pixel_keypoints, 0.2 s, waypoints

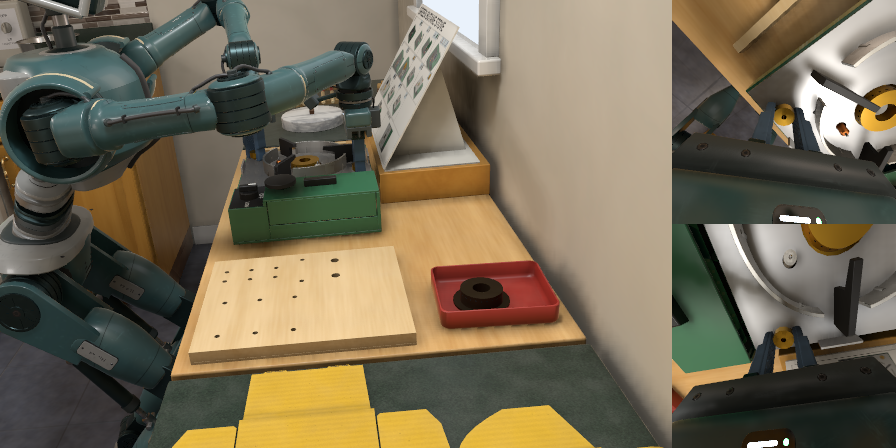R 47 -116 1271, 8 91 41, -5 -41 91, 25. L -175 -154 1399, 8 91 42, 70 25 -67, 25. Base. Camera 506, -8 -91 -41

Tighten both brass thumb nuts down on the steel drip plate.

R518324500520414511524410491 L412313500420395505418392496 B500500500
